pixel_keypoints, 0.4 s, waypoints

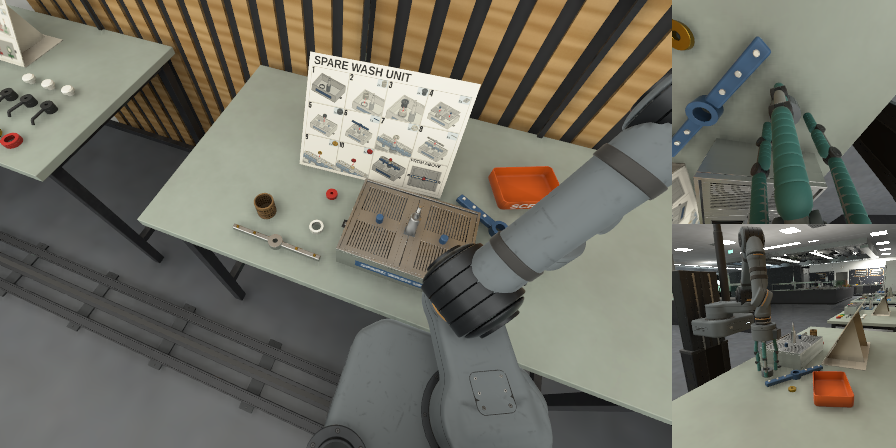R 415 117 776, 0 49 87, 63 67 -38, 66. Base. Camera 1579, 0 -49 -87

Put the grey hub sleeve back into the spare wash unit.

R695542509655554508684593508 B500500500
